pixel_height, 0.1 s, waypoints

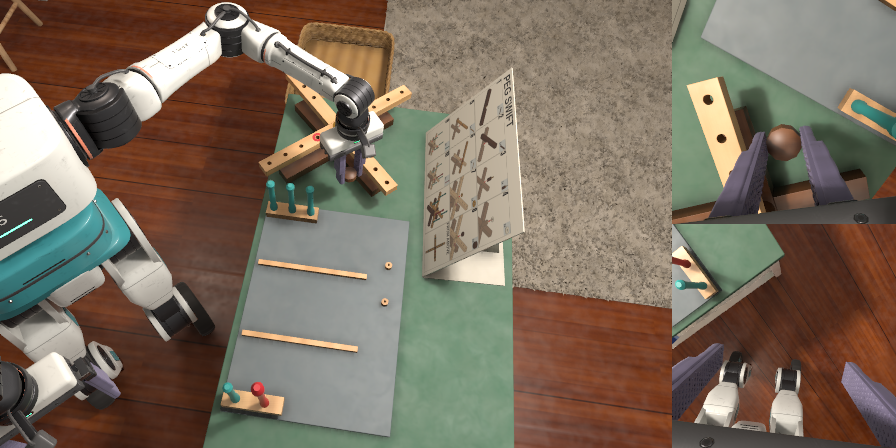R -371 844 124, 0 100 0, -78 0 -63, 128. L 55 1058 701, 1 100 0, -87 0 -49, 35. Base. Camera 1172, 2 88 47, 100 -2 0

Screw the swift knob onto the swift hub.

R068419327500500500500 L341146132500476501495 B499500500
